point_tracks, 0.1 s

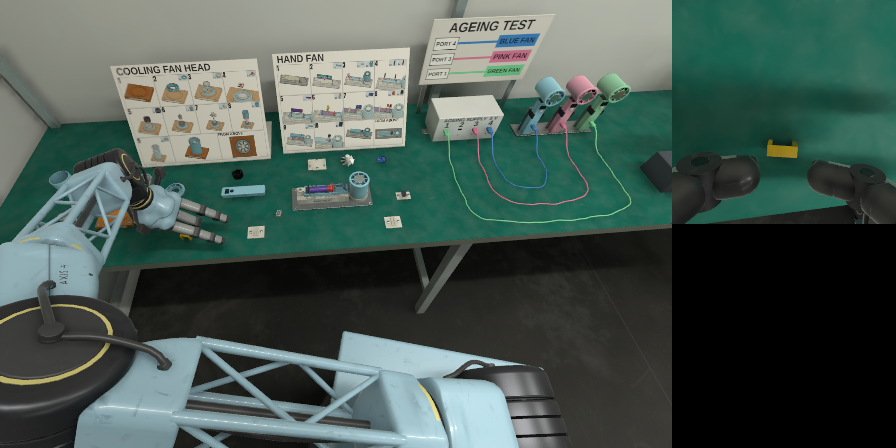R -423 10 873, 3 37 93, 100 7 -6, 30, tips 0 -28 158, 30 124 157, 0 25 160, -30 125 157. Camera 796, 0 -55 -83
0: (153.8, 208.3, 0.762)
1: (169.1, 226.0, 0.875)
2: (187.1, 227.3, 0.872)
3: (0.000, -0.028, 0.158)
4: (0.030, 0.124, 0.157)
5: (0.000, 0.025, 0.160)
6: (-0.030, 0.125, 0.157)

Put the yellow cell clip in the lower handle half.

0: (155.1, 210.4, 0.770)
1: (170.3, 227.6, 0.883)
2: (188.1, 229.2, 0.879)
4: (0.030, 0.125, 0.157)
6: (-0.030, 0.125, 0.156)
